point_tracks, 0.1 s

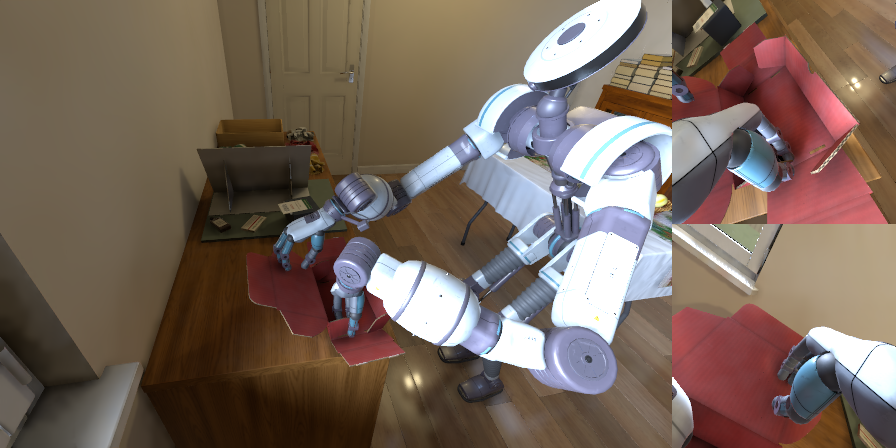R -109 108 886, -26 83 48, -92 -7 -38, 28, tips 21 33 153, 30 82 154, 6 83 154. L 34 273 846, 2 98 21, 33 19 -93, 0, tips 24 -46 152, 33 -66 155, 6 -66 151. Base. Camera 726, 4 -83 -56
0: (305.1, 225.9, 0.828)
1: (304.0, 262.2, 0.896)
2: (287.0, 261.7, 0.877)
3: (0.021, 0.033, 0.153)
4: (0.030, 0.082, 0.154)
5: (0.006, 0.083, 0.154)
10: (347.1, 284.0, 0.821)
11: (349.2, 328.5, 0.837)
12: (346.4, 324.8, 0.856)
13: (0.024, -0.046, 0.152)
14: (0.033, -0.066, 0.155)
15: (0.006, -0.066, 0.151)
base: (0.000, 0.000, 0.000)

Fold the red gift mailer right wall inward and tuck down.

0: (305.6, 225.9, 0.829)
1: (304.0, 262.3, 0.896)
2: (286.8, 261.7, 0.877)
4: (0.030, 0.082, 0.155)
5: (0.006, 0.082, 0.154)
10: (345.4, 288.0, 0.829)
11: (348.8, 332.6, 0.841)
12: (346.2, 329.0, 0.860)
13: (0.025, -0.075, 0.141)
14: (0.028, -0.047, 0.146)
15: (0.006, -0.063, 0.150)
